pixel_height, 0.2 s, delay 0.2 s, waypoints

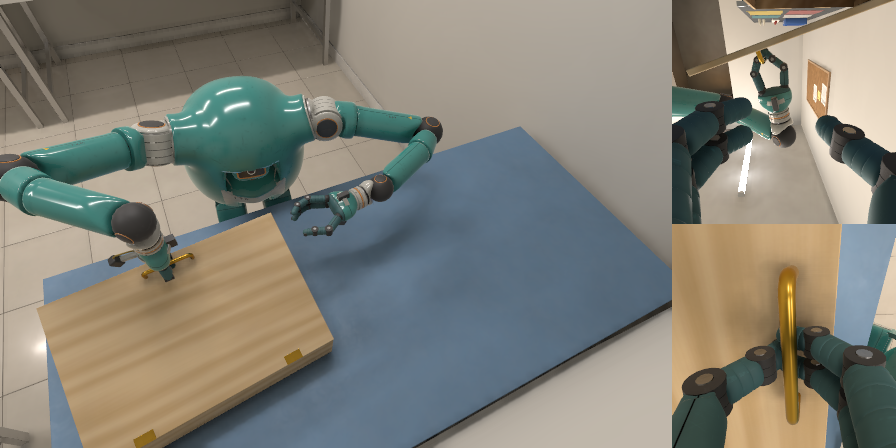R -347 809 429, -9 99 15, -50 -17 85, 0, tips 0 -2 143, 12 3 144, -12 3 144. L -40 791 556, -86 1 -50, 50 -7 -86, 46, tips 0 32 145, 12 -31 147, -12 -31 147. Base. Camera 1030, 4 82 57, 100 -5 0

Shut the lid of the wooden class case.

R168267203501500501500t500515492i500489495m500489495 L302221239500500500501t500500500i500500500m500500500 B500500500
